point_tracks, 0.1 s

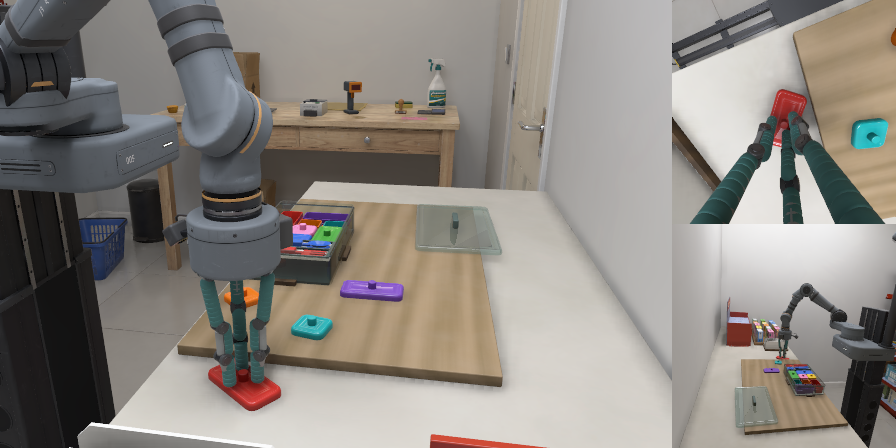R -113 174 674, 0 94 33, -22 -32 92, 22. Base. Camera 409, 0 -95 -33
0: (236.2, 276.9, 0.634)
1: (243.1, 377.5, 0.655)
2: (240.6, 357.8, 0.694)
base: (0.000, 0.000, 0.000)

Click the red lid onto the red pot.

0: (236.0, 279.3, 0.636)
1: (243.1, 379.8, 0.656)
2: (240.7, 360.0, 0.695)
